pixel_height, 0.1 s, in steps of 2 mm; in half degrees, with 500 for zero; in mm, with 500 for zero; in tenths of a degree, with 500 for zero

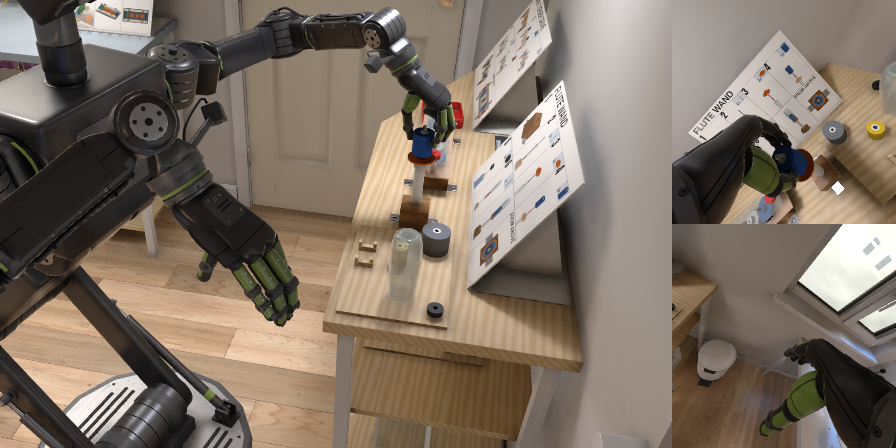R -90 517 580, 0 100 0, 91 0 -42, 96, tips 15 -12 123, 21 106 124, 4 106 125, -13 107 122, -28 104 102. L 194 617 1152, 1 100 1, -92 0 40, 35, tips 15 -20 124, 24 -69 126, 6 -70 126, -10 -43 56, -22 -42 51. Base. Camera 1623, 2 59 81, 100 -3 0

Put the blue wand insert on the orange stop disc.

R245287553500500500500 L423136503500499500504t500503500i500497500m500497500r500500500l501501501
